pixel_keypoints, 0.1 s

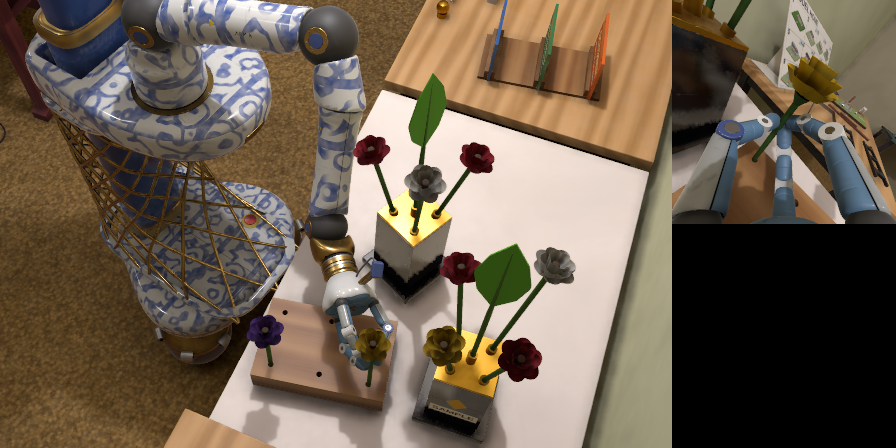R 50 216 1171, 27 84 -47, -96 21 -17, 6, tips 0 -14 146, 8 5 146, -8 5 146. Base. Camera 1239, 0 -54 -84

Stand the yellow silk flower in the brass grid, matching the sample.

R509584477536682476524687477t500506497i497495498m501495498
